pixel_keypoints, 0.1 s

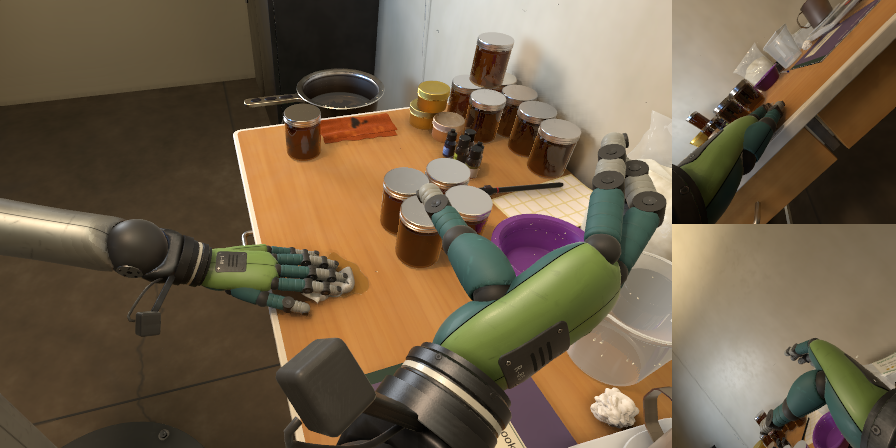R 121 -30 299, 8 -74 67, 92 -20 -34, 96, tips 15 -12 123, 21 106 124, 4 106 125, -13 107 122, -28 104 102. L -83 128 670, 36 61 71, -93 31 20, 30, tips 56 -104 74, 28 -144 96, 5 -154 102, -18 -144 97, -40 -121 88. Camera 1181, 1 -73 -68

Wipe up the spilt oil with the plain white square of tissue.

R726677502 L424561515446629512467622518t500500500i503507507m506511510l500498497
